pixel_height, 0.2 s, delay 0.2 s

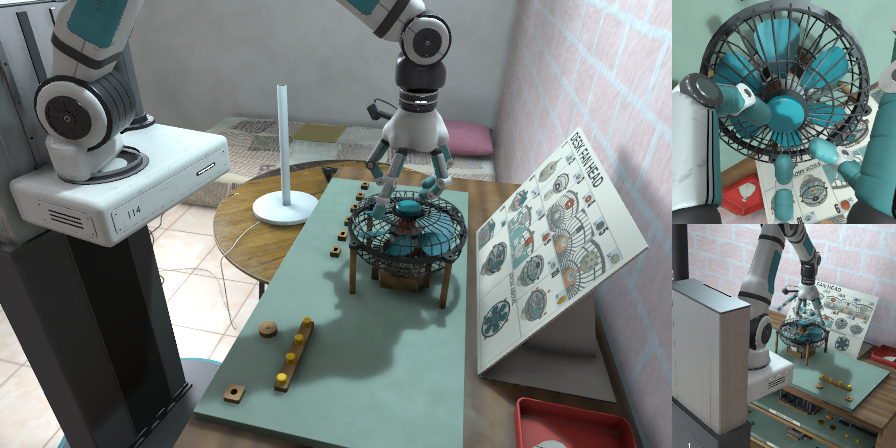R 128 372 720, 0 100 0, 97 0 -26, 46, tips 0 -31 132, 113 -37 129, 18 25 133, -18 25 133, -111 -36 131. Base. Camera 567, 0 52 85, 100 0 0

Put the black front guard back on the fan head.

R408194188500499500501t500499500i501500500m500500500r499500500l499500499 B500500500
